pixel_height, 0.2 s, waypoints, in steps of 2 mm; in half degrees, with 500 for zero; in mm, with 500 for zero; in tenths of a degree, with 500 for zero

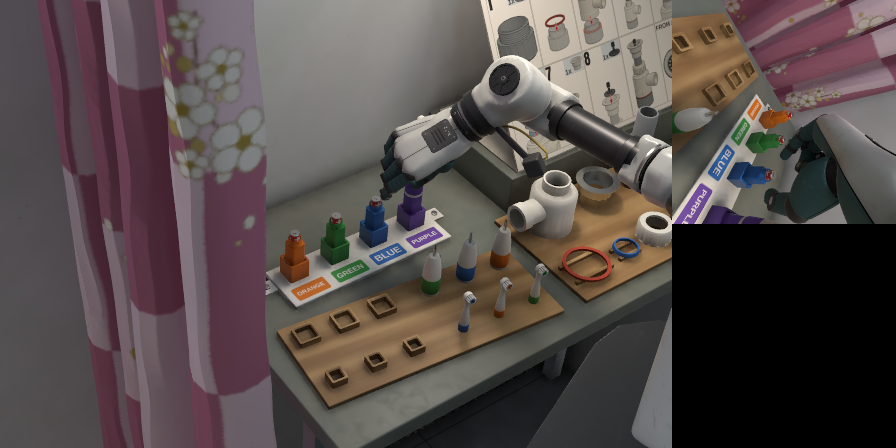R 130 1004 1223, -29 89 35, -83 -5 -56, 23, tips 15 20 124, 15 74 126, 7 44 74, -10 40 65, -21 40 59. Base. Camera 1930, 2 66 75, 100 -4 0

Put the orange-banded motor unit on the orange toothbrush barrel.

R429185468488514494501t500500500i500501500m500500499r500500500l500499501 B501501500
